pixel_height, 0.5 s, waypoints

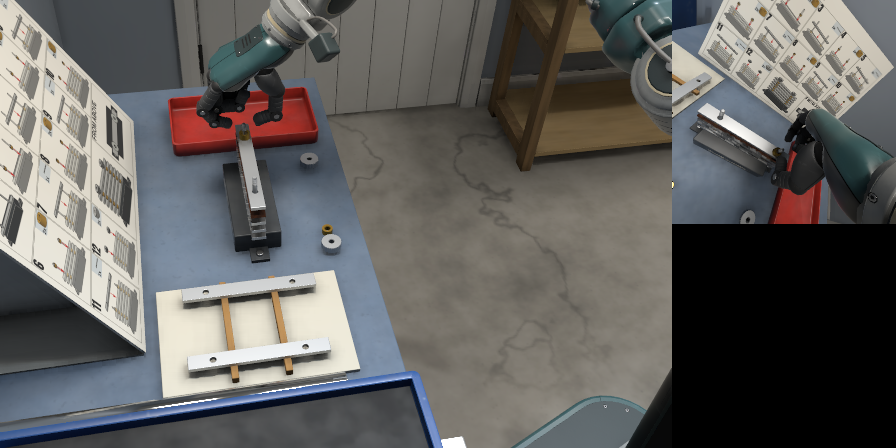R -90 680 836, 1 100 0, -98 1 -20, 14, tips 17 27 106, 17 68 108, 6 44 74, -10 41 66, -22 39 59. Camera 782, 3 72 70, 100 -5 0

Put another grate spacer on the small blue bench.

R243137084500500500501t500500500i500499500m500500500r500500500l500500500
